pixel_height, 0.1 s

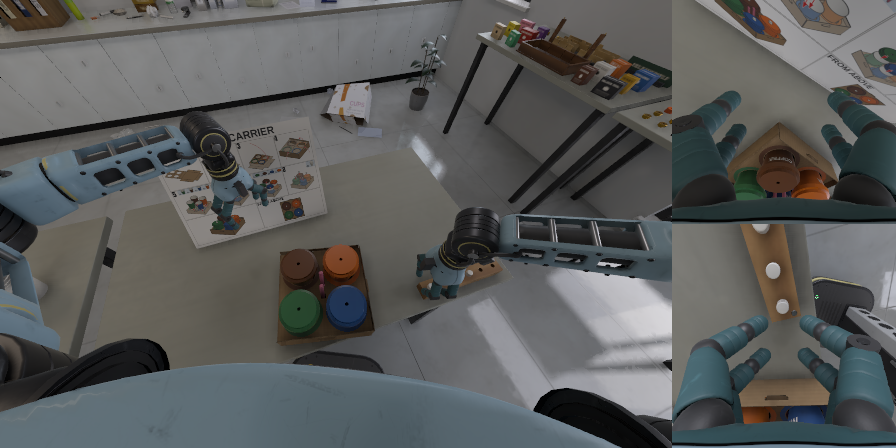R 230 545 196, 0 100 0, 8 0 -100, 28, tips 19 -22 131, 19 22 131, -19 22 131, -19 -22 131. L -236 480 365, 0 100 0, 63 0 77, 79, tips 19 48 131, 19 -47 131, -19 -48 131, -19 48 131. Base. Head 6 56. Camera 632, 0 83 55, 100 0 0

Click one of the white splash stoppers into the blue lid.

R426282069500500500498t500503500i500498500m500498500r500502500 L245209152500500500499t500500500i500499500m500499500r500500500 B500500500
